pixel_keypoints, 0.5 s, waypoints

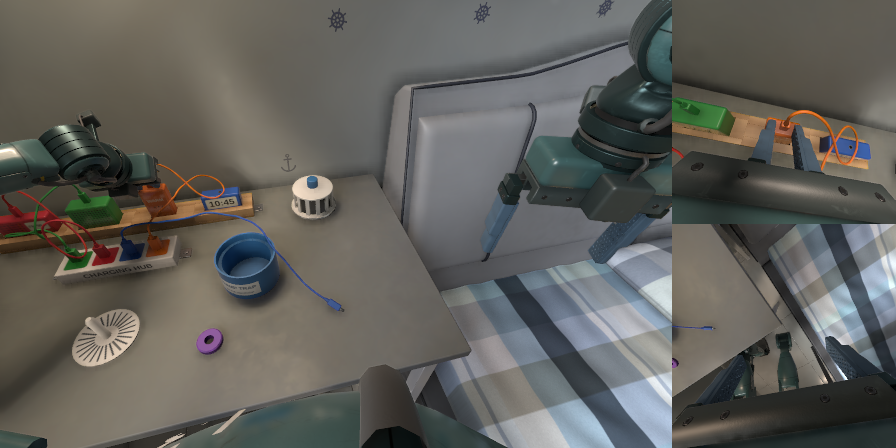R 237 24 340, 0 72 69, 99 9 -10, 110. L -393 -84 621, -15 6 99, 97 -16 16, 23. Base. Camera 1250, 0 -72 -69

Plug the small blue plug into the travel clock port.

R773390500 L255387303313427342286434339 B500500500
